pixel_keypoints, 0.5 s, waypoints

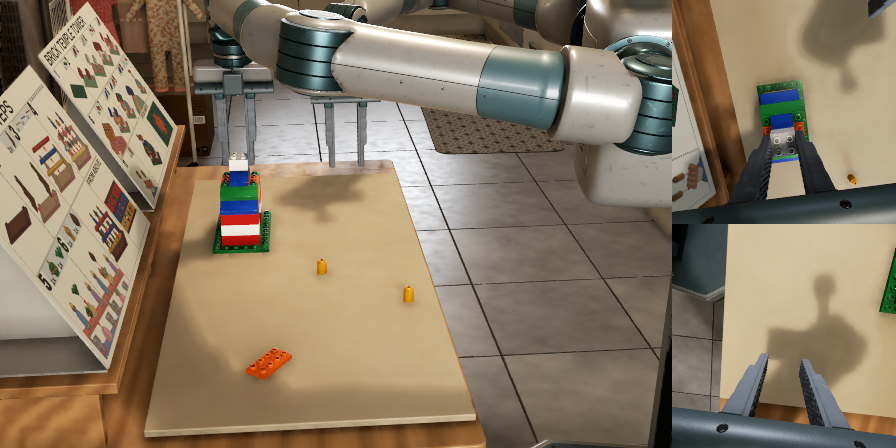R 20 -124 1813, 2 91 41, -100 4 -3, 43. L -166 -114 1623, 1 91 41, 100 -3 3, 30. Base. Camera 711, -2 -91 -41

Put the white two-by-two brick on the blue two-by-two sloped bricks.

R508312500 L399307504413407503393408503 B500500500
